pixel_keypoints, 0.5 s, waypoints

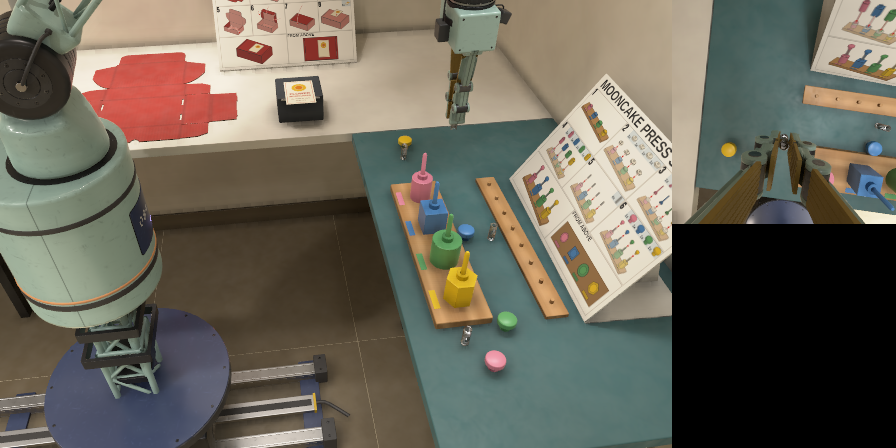R 260 -244 1241, 3 73 68, 14 67 -73, 14. Base. Camera 1627, 0 -74 -67

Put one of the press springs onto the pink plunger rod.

R599270420591347423594358426 B500500500
